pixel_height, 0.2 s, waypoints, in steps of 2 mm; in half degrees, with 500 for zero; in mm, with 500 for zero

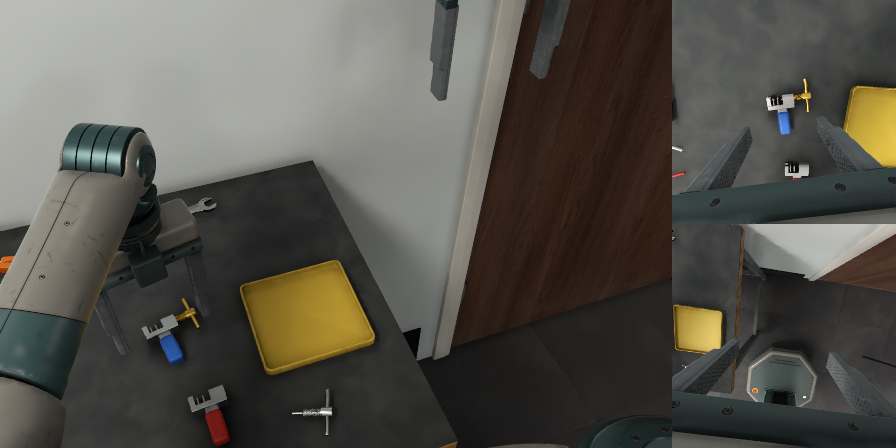R 188 423 678, 0 100 0, 94 0 34, 128. L -219 644 470, 0 100 0, 85 0 53, 95. Camera 1506, 0 71 71, 100 0 0

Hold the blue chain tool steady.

R489075542500500500500 L164328424500501500460
